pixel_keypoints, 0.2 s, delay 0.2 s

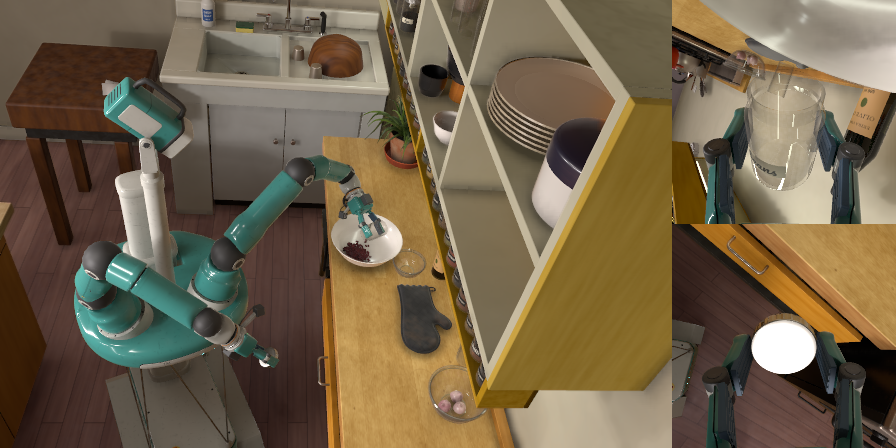R -188 355 1636, 53 50 68, 64 28 -71, 54. L 131 28 2083, 43 87 -25, 69 -14 71, 53. Camera 1585, 10 -72 -69

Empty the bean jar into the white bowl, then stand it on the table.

R401670500423687498437703502 L522465499543508498531512501
